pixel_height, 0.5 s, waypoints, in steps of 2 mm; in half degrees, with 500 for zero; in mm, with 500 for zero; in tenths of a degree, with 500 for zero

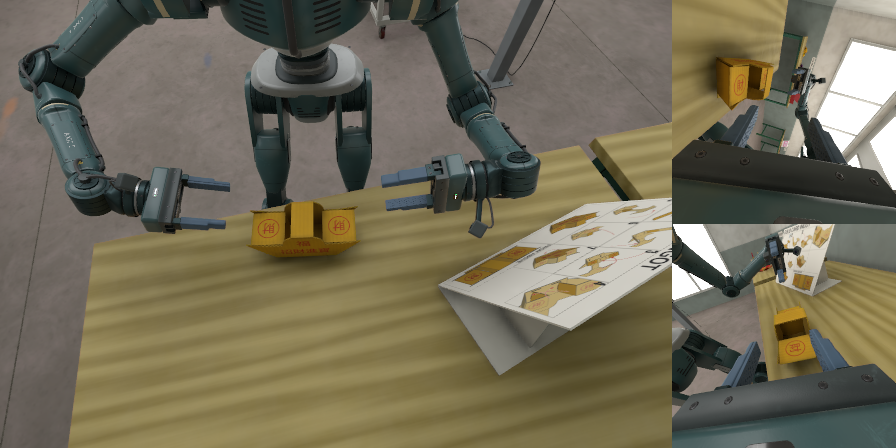R -222 519 314, 96 28 5, 4 3 -100, 70. L 89 490 317, -98 21 -3, -21 -98 0, 70. Base. Camera 1469, -1 89 46, 100 2 0

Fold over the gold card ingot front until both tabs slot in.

done
